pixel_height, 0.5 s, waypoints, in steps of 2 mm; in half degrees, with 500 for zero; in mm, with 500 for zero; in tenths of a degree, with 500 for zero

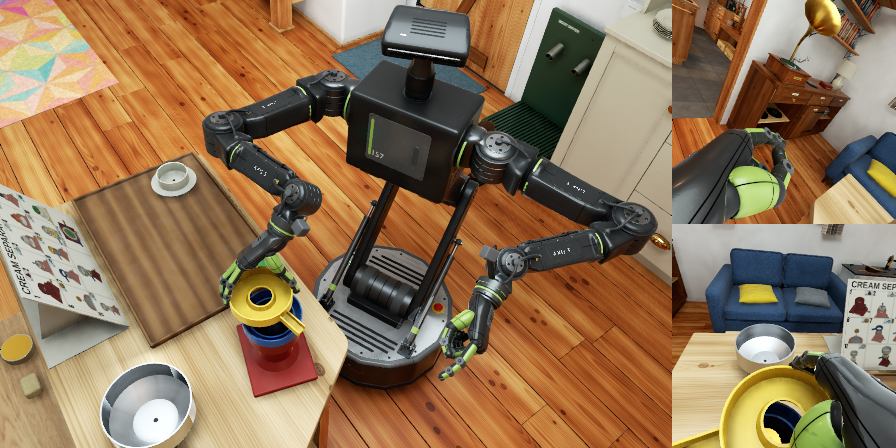R -120 970 625, 10 87 -49, -98 -1 -22, 96, tips 16 -25 117, 22 116 118, 4 116 120, -12 113 118, -28 108 100. L 215 945 503, -88 43 -22, -25 0 97, 0, tips 32 -78 94, 29 -110 121, 6 -40 64, -10 -37 59, -22 -38 54. Base. Camera 1965, 3 76 65, 100 -3 0

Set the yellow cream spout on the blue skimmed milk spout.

R269300497500500500500t495509503i498481507m501487503r501489503l500501499 L431346510500500500500t501500500i500500500m500500500r500500500l499501500 B500500500
